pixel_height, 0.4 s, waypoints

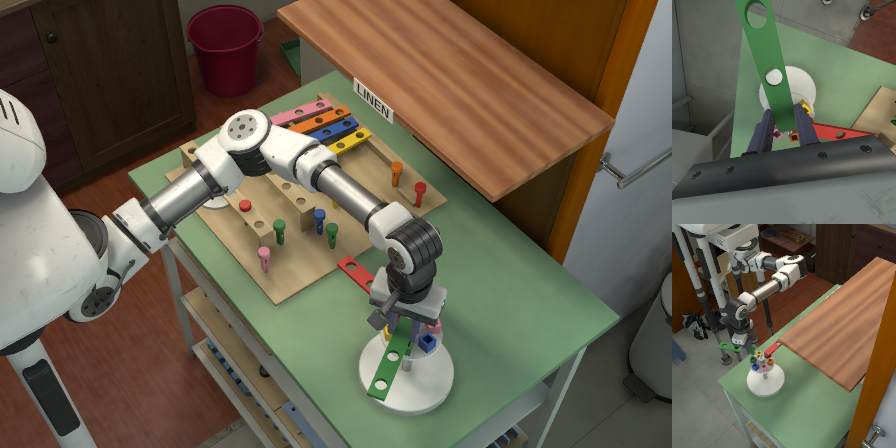R 121 1182 745, 0 100 0, -92 0 39, 28. Camera 1411, 1 77 63, 100 -1 0

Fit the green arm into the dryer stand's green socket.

R404337209499493500472
